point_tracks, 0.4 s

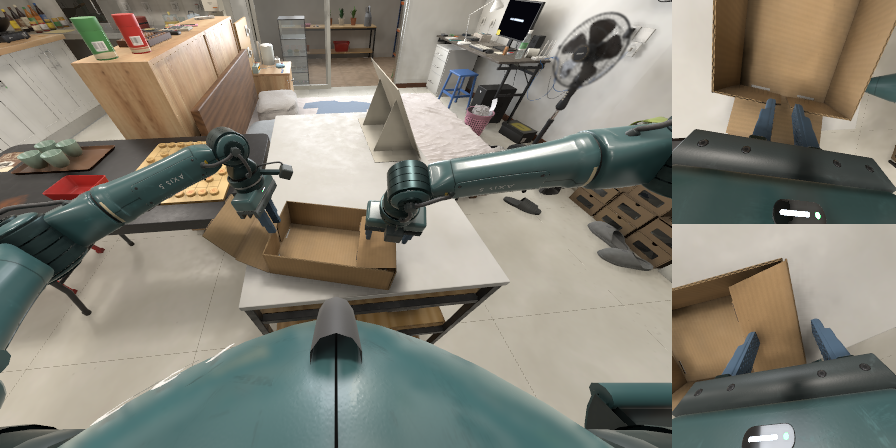R 120 29 531, 5 42 91, 99 11 -10, 73. L -157 -1 562, 21 68 70, -15 73 -67, 25. Base. Head 0 48. Camera 506, 0 -67 -74
0: (395.7, 211.6, 0.422)
1: (365.9, 232.9, 0.536)
2: (405.7, 237.6, 0.526)
10: (249.6, 184.0, 0.478)
11: (269.1, 229.1, 0.547)
12: (275.2, 216.2, 0.577)
base: (0.000, 0.000, 0.000)
head: (0.001, 0.836)

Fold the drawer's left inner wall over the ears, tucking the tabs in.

0: (390.4, 216.9, 0.436)
1: (367.7, 237.3, 0.549)
2: (396.3, 240.7, 0.541)
10: (251.1, 186.3, 0.483)
11: (269.9, 231.1, 0.552)
12: (276.0, 217.9, 0.583)
